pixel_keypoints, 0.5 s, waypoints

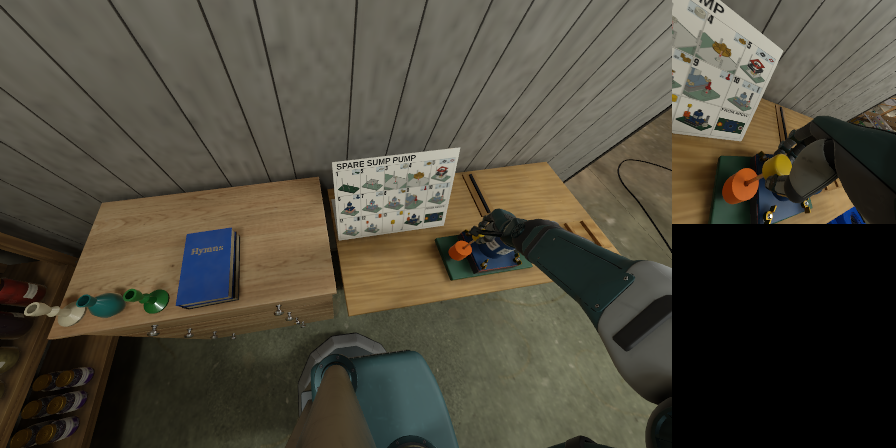R 420 31 643, 2 47 88, 49 -77 40, 22, tips 15 26 124, 24 64 125, 5 63 124. Base. Head 83 62. Camera 1636, 0 -47 -88

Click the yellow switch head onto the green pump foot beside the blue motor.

R674481494643519499646508490t505543480i496477491m500482491 B500500500
